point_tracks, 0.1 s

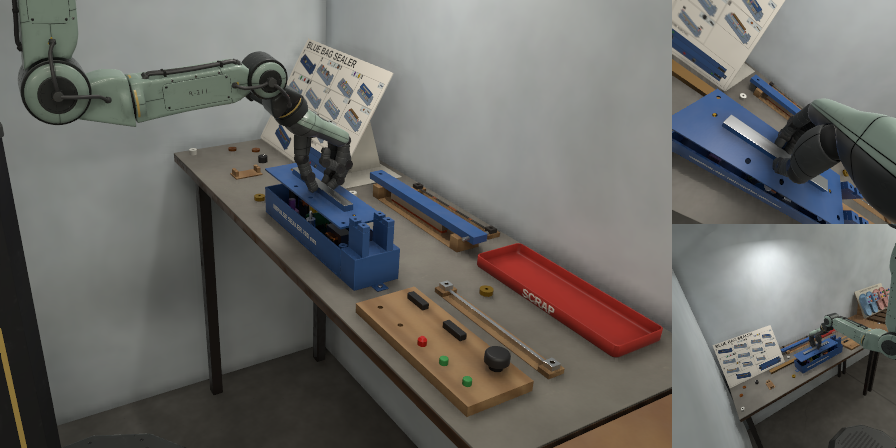R -31 -83 1433, -1 90 43, 88 -20 44, 15, tips 19 40 148, 31 74 150, 8 74 150, -13 52 68. Base. Camera 671, 2 -90 -43
0: (319.4, 122.2, 1.382)
1: (311.6, 182.5, 1.426)
2: (327.2, 179.4, 1.441)
3: (0.019, 0.040, 0.148)
4: (0.031, 0.074, 0.150)
5: (0.008, 0.074, 0.150)
6: (-0.013, 0.052, 0.068)
base: (0.000, 0.000, 0.000)

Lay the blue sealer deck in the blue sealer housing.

0: (318.9, 125.6, 1.385)
1: (314.4, 184.9, 1.432)
2: (323.5, 183.1, 1.441)
3: (0.021, 0.056, 0.144)
4: (0.030, 0.067, 0.148)
5: (0.007, 0.065, 0.146)
